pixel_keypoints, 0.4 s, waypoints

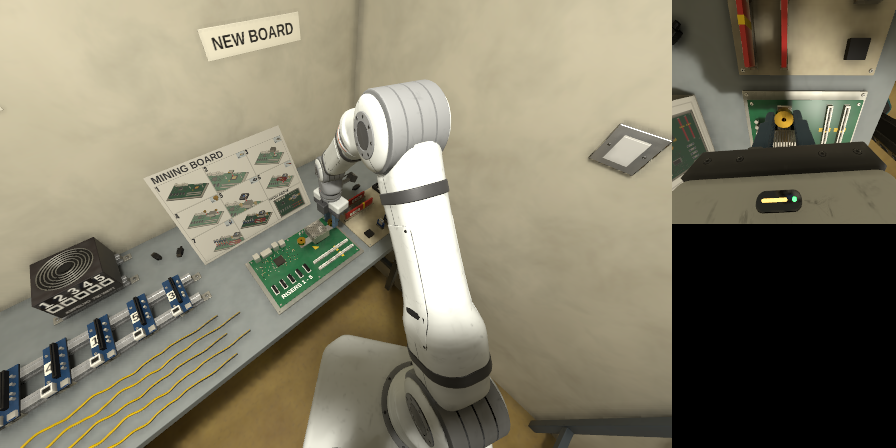R -16 -10 840, 0 63 78, 71 55 -45, 26. Base. Head 11 51. Camera 694, 0 -63 -78

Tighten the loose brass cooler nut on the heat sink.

R494456500495491496494497505 B500500500
